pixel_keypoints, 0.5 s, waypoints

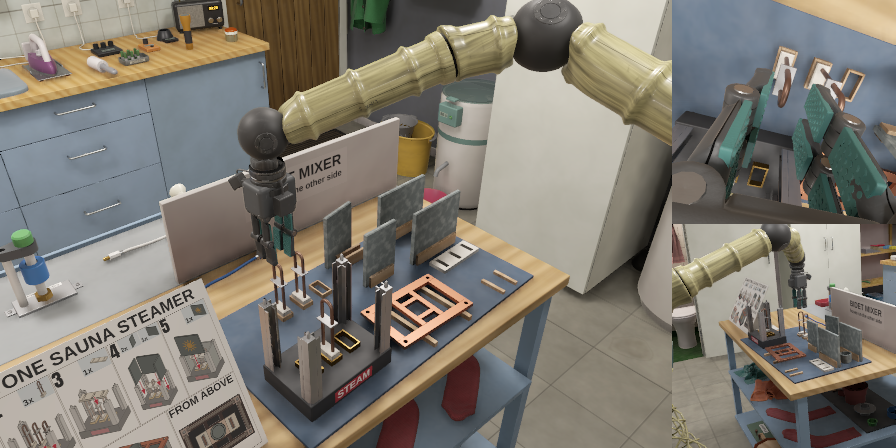R -114 44 1069, 2 84 54, 73 -39 57, 28. Camera 788, -2 -84 -54

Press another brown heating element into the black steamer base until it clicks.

R436495533432581531451564530
